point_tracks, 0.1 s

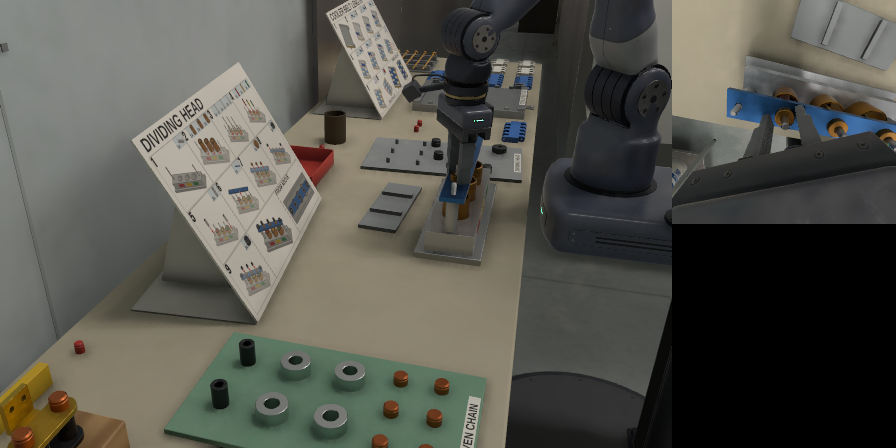R 203 -86 1099, 1 89 46, -23 -44 87, 33. Base. Camera 551, -1 -89 -46
0: (463.5, 100.3, 1.044)
1: (464.0, 176.9, 1.076)
2: (451.6, 165.0, 1.122)
base: (0.000, 0.000, 0.000)

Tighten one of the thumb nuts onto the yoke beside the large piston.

0: (464.8, 87.9, 1.037)
1: (465.2, 165.5, 1.068)
2: (452.6, 154.0, 1.114)
